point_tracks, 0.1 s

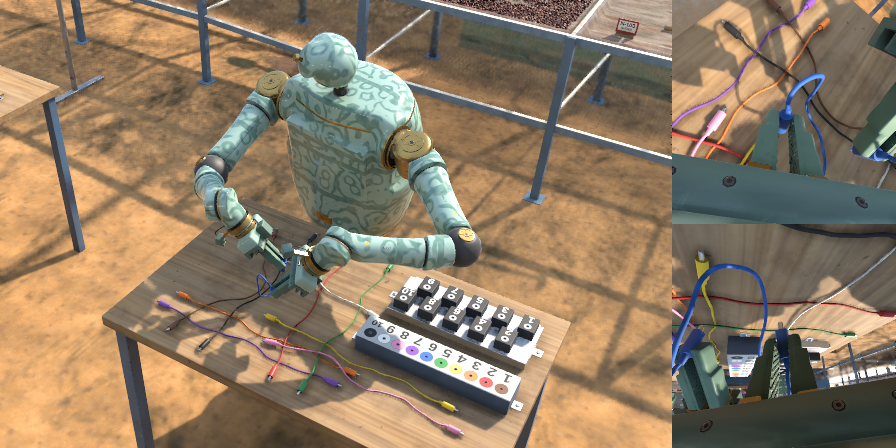R -138 94 1895, 64 67 38, 5 -53 85, 11. L -139 156 1824, -69 51 52, 5 -68 73, 12. Base. Camera 1341, 4 -79 -61
0: (245.9, 228.7, 1.850)
1: (278.4, 264.9, 1.882)
2: (279.9, 257.7, 1.908)
10: (310.2, 264.4, 1.762)
11: (277.0, 283.8, 1.836)
12: (275.6, 293.7, 1.813)
base: (0.000, 0.000, 0.000)

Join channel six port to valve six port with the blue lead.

0: (245.9, 228.7, 1.850)
1: (278.7, 263.6, 1.886)
2: (279.6, 258.9, 1.903)
10: (310.2, 264.4, 1.762)
11: (276.7, 285.5, 1.832)
12: (275.8, 291.8, 1.817)
base: (-0.001, 0.005, 0.002)
